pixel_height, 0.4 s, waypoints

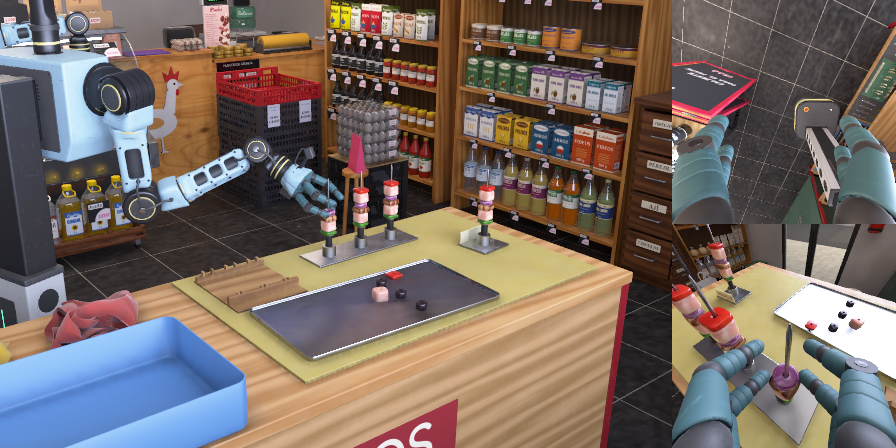R -12 604 1796, 81 53 -25, -30 0 -95, 40, tips 19 -28 131, 19 28 131, -19 24 130, -19 -24 129. L -756 448 2341, 0 100 0, 84 0 -55, 112, tips 19 66 131, 19 -66 131, -19 -66 131, -19 66 131. Base. Camera 751, 0 34 94, 100 0 0

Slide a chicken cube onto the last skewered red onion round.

R330195168500500500501t500500500i500501500m500505501r500496501 L084097302500500500500 B500500500
